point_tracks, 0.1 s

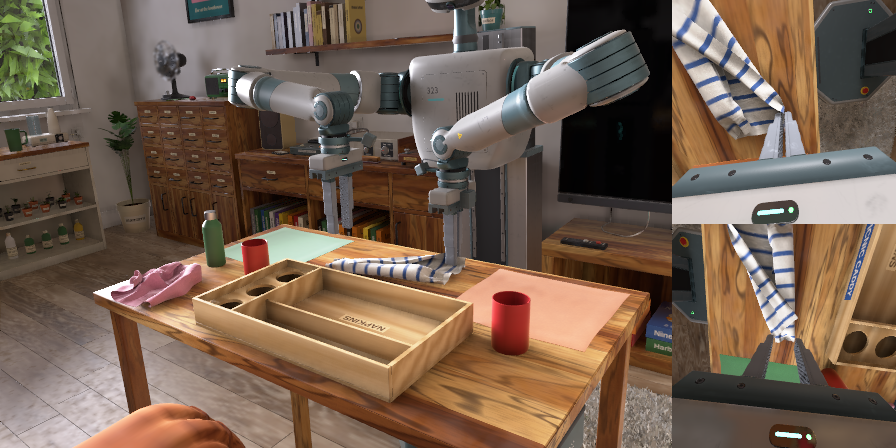R 10 3 1263, 6 96 28, -64 25 -73, 40. L 261 77 1248, 6 96 28, 63 -25 73, 6. Base. Camera 460, -6 -96 -28
0: (336.0, 171.9, 1.230)
1: (347.5, 221.1, 1.285)
2: (330.7, 227.8, 1.241)
10: (452.1, 205.3, 1.215)
11: (455.0, 255.8, 1.258)
12: (449.4, 259.2, 1.239)
base: (0.000, 0.000, 0.000)

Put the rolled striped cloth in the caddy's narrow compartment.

0: (336.1, 171.9, 1.229)
1: (347.5, 221.1, 1.284)
2: (330.8, 227.8, 1.241)
10: (452.2, 205.3, 1.215)
11: (458.2, 253.9, 1.268)
12: (446.3, 261.2, 1.228)
